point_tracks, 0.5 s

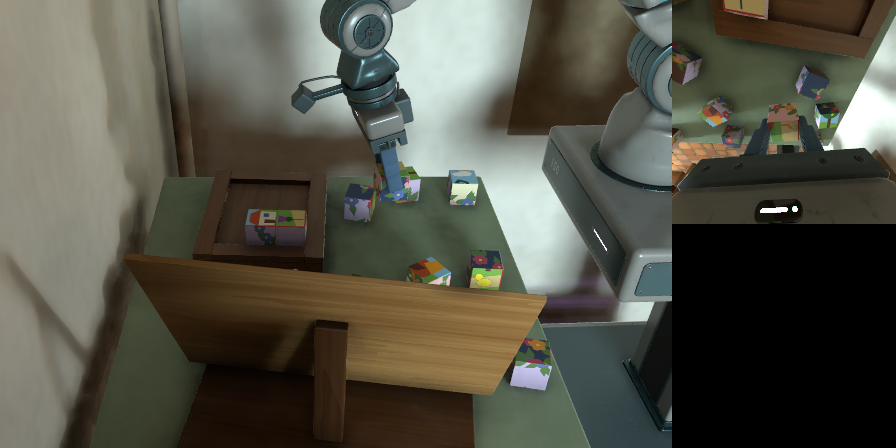R 73 -70 976, 22 76 62, -21 -58 79, 39. Camera 612, 3 -81 -58
0: (371.5, 97.0, 0.902)
1: (393.9, 183.7, 0.953)
2: (382.3, 161.4, 0.999)

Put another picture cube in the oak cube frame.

0: (324.7, 87.4, 0.919)
1: (327.7, 179.0, 0.956)
2: (350.1, 165.3, 0.987)
